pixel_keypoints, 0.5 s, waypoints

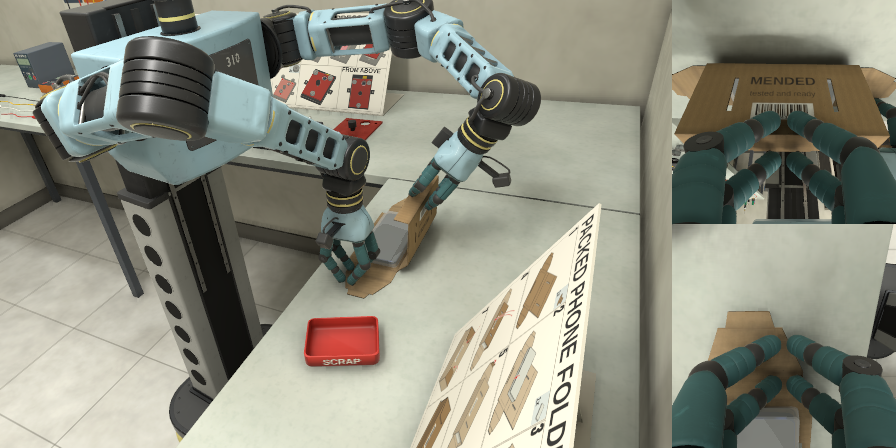R 26 83 879, 8 85 52, -90 -17 41, 3, tips 19 -10 131, 19 10 131, -19 10 131, -19 -10 131. L 158 -53 878, -43 58 69, -43 53 -73, 4, tips 19 10 131, 19 -11 131, -19 -10 131, -19 10 131. Base. Camera 572, -10 -83 -55

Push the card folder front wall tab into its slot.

R509482504521572502507567505i500501501m500502501r500499501 L572381553552469542558457545t500500500i500500501m500500500r500500500 B500500500
